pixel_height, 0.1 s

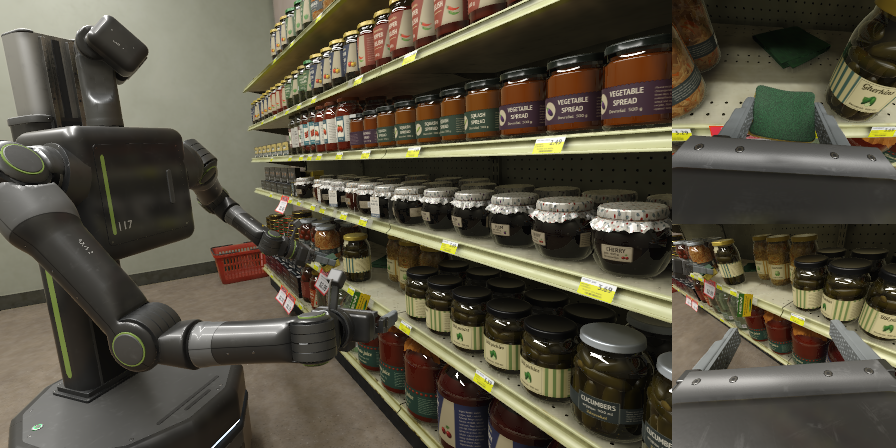R 30 321 774, 41 21 89, 91 0 -42, 110. L -54 363 1366, 87 41 27, 29 0 -96, 69. Camera 411, -1 17 98, 100 8 0

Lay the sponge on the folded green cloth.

R363313090 L332258048500500500499
